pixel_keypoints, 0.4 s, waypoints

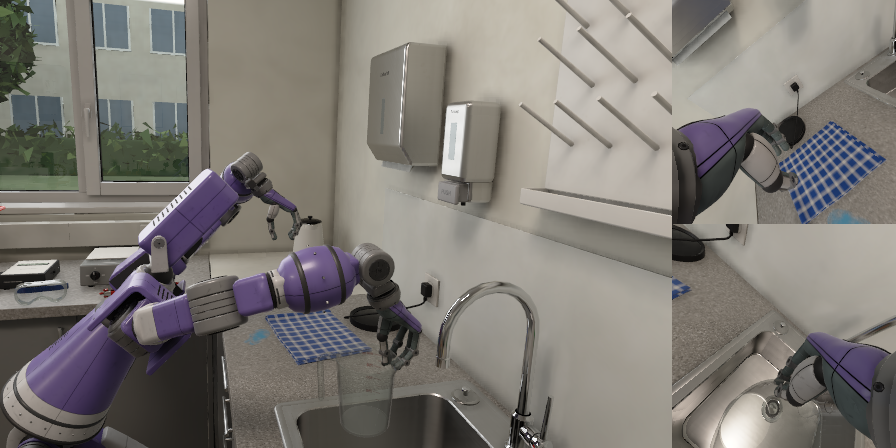R 110 277 953, -22 97 10, 88 15 45, 0, tips 15 38 124, 22 49 125, 4 52 124, -12 51 120. L -154 33 1365, -4 98 19, -96 2 -28, 36, tips 15 -21 125, 21 -72 126, 4 -72 125, -12 -73 122. Camera 1524, 4 -98 -19

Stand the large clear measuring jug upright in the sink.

R565687504548769504556768505t505528487i497483492m500494497r499500500 L447455500438516501454515499t500500500i500500500m500500500r500500500
